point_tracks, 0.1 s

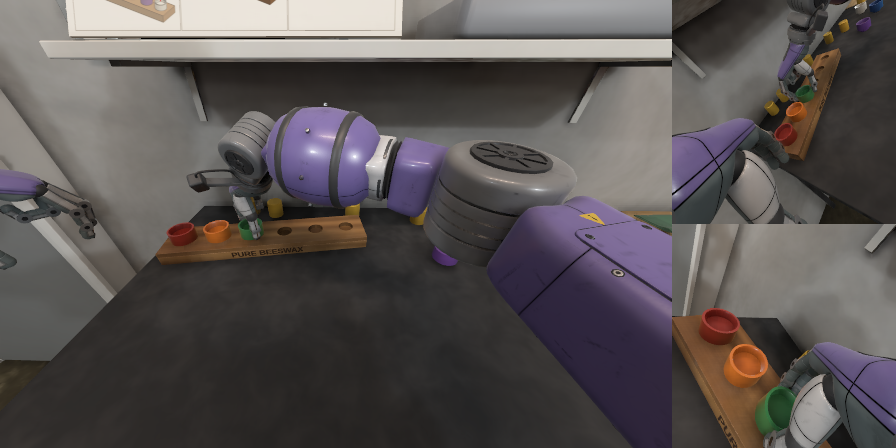R -185 5 491, 0 82 57, -54 -48 69, 42, tips 15 16 124, 23 74 125, 6 73 125, -10 44 55. L -424 28 329, 0 82 57, -58 46 -67, 67, tips 15 -6 125, 24 -87 125, 6 -88 125, -10 -40 66. Base. Head 0 35. Camera 334, 0 -82 -57
0: (236.9, 173.3, 0.422)
1: (254.7, 232.5, 0.469)
2: (246.8, 218.5, 0.512)
3: (0.015, 0.016, 0.124)
4: (0.023, 0.074, 0.125)
5: (0.006, 0.073, 0.125)
6: (-0.010, 0.044, 0.055)
10: (-29.0, 162.4, 0.261)
11: (-0.1, 258.9, 0.300)
12: (85.6, 228.0, 0.358)
13: (0.015, -0.006, 0.125)
14: (0.024, -0.087, 0.125)
15: (0.006, -0.088, 0.125)
16: (-0.010, -0.040, 0.066)
base: (0.000, 0.000, 0.000)
head: (0.001, 0.612)

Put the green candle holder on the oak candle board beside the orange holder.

0: (237.0, 173.8, 0.422)
1: (254.0, 231.3, 0.474)
2: (247.6, 220.2, 0.508)
3: (0.015, 0.015, 0.124)
10: (-28.9, 162.6, 0.261)
11: (-0.3, 259.1, 0.300)
12: (85.7, 228.1, 0.358)
14: (0.024, -0.088, 0.125)
15: (0.006, -0.087, 0.125)
